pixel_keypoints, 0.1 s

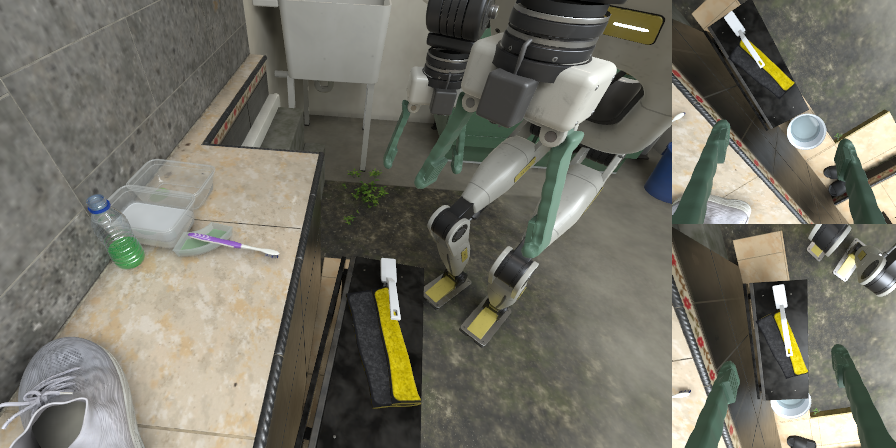R 160 -116 634, -3 71 71, 100 9 -4, 110. L 155 -19 378, -3 72 70, 64 55 -53, 124. Camera 1200, 3 -72 -70

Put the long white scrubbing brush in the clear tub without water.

R594351546556430544605436546 L682318500700530500588428500
